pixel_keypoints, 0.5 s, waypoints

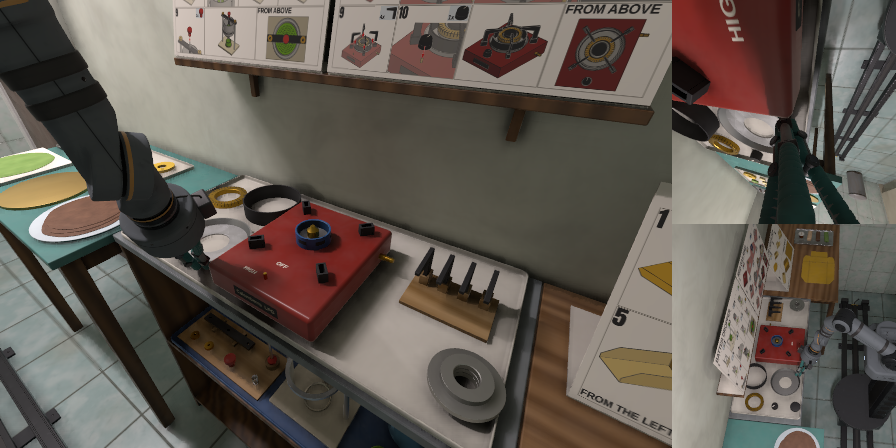R -267 75 616, -6 48 88, 10 88 -47, 7. Base. Camera 434, 0 -83 -56

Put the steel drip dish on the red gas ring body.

R351447391373496409372511413 B500500500
